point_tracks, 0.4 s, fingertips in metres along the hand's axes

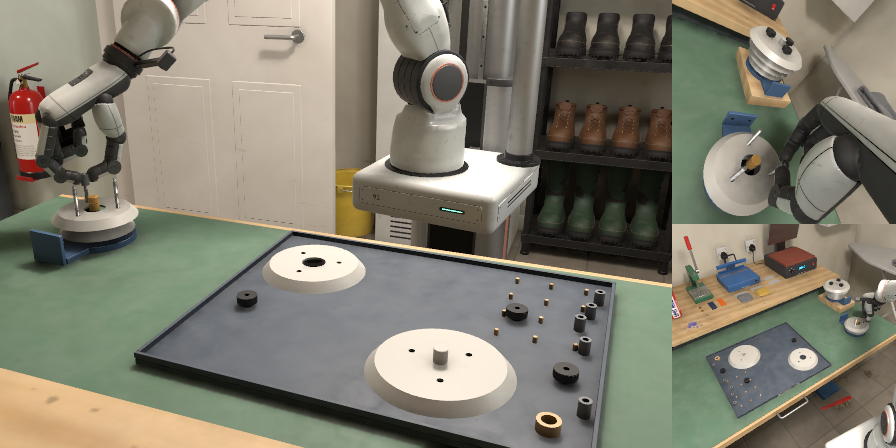R -407 -66 1132, -4 94 35, -87 14 -48, 0, tips 24 49 154, 26 78 157, 9 63 91, -14 60 82, -31 59 74. Base. Camera 1263, 0 -93 -36
0: (75.0, 107.9, 1.091)
1: (88.0, 181.5, 1.137)
2: (75.0, 182.9, 1.127)
3 thumb: (0.024, 0.049, 0.154)
4 index: (0.026, 0.078, 0.157)
5 middle: (0.009, 0.063, 0.091)
6 ring: (-0.014, 0.060, 0.082)
7 little: (-0.031, 0.059, 0.074)
base: (0.000, 0.000, 0.000)

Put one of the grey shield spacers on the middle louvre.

0: (77.1, 126.6, 1.101)
1: (89.7, 198.7, 1.148)
2: (76.9, 200.2, 1.138)
3 thumb: (0.025, 0.052, 0.154)
4 index: (0.027, 0.074, 0.155)
